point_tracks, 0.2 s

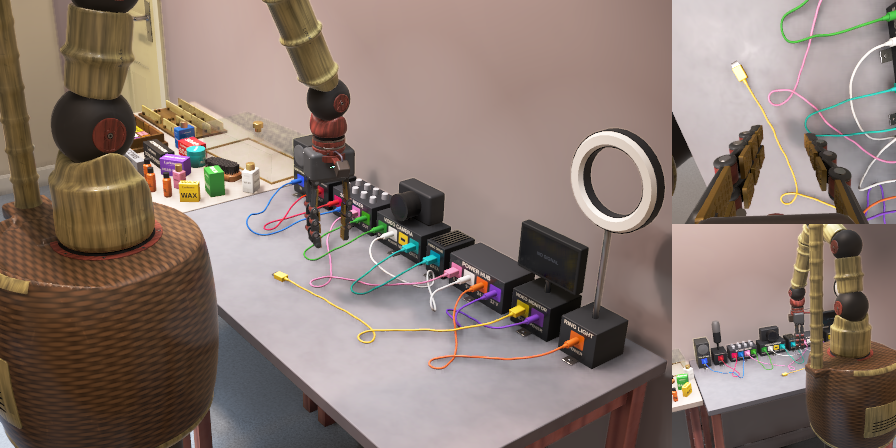R -12 16 1740, 1 91 42, 93 -16 33, 50. Base. Camera 1697, 0 -90 -43
0: (328.2, 175.6, 1.689)
1: (312.4, 233.9, 1.728)
2: (345.0, 228.3, 1.751)
base: (0.000, 0.000, 0.000)

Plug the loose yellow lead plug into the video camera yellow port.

0: (303.1, 171.7, 1.714)
1: (289.1, 230.4, 1.748)
2: (318.5, 222.3, 1.783)
